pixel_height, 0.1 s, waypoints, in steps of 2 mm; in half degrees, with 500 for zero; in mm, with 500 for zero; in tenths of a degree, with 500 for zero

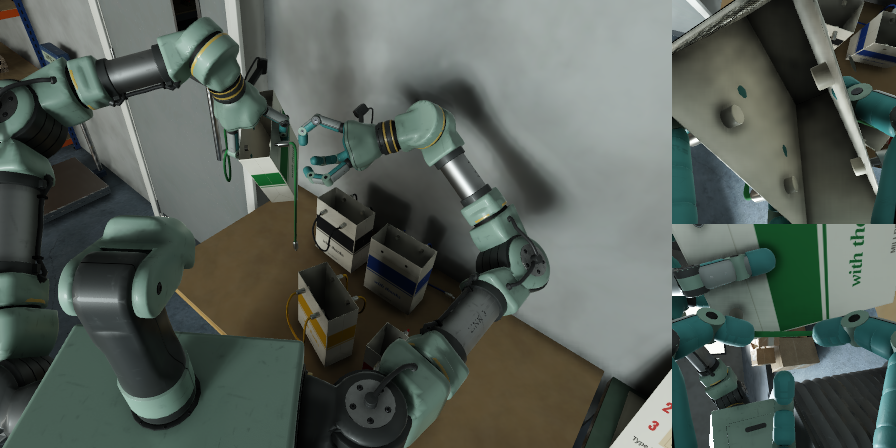R -32 471 689, -91 40 9, 36 89 -29, 48, tips 0 -32 132, 27 16 133, -28 16 133. L -127 467 740, 22 89 41, 97 -23 -1, 69, tips 0 49 147, 34 -21 145, -30 -24 145. Base. Camera 1801, 4 68 73, 100 -6 0

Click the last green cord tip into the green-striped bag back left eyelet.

R311187633469520478499i500500500m500500500 L259138668501504502485t500489499i493508498m504506499 B500500500
